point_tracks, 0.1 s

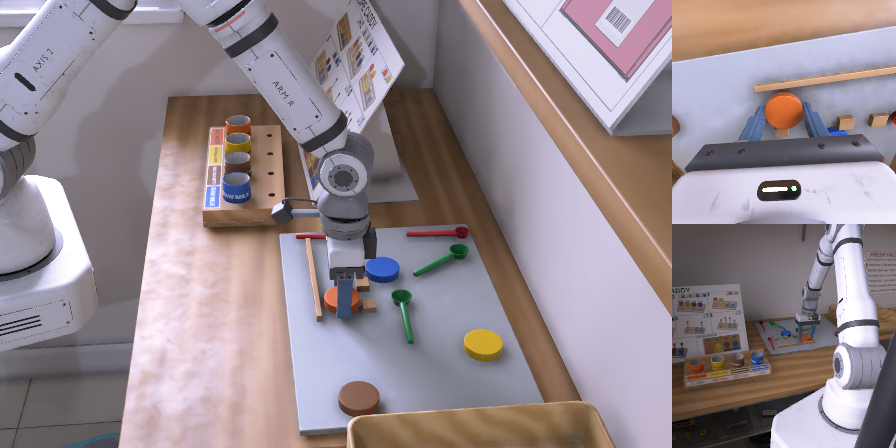R 10 107 1252, -2 83 55, -6 -55 83, 52. Camera 1626, 1 -83 -55
0: (343.4, 227.9, 1.185)
1: (343.3, 311.2, 1.222)
2: (339.9, 280.9, 1.281)

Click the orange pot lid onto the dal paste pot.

0: (336.3, 205.4, 1.191)
1: (336.3, 287.0, 1.232)
2: (333.6, 261.7, 1.283)
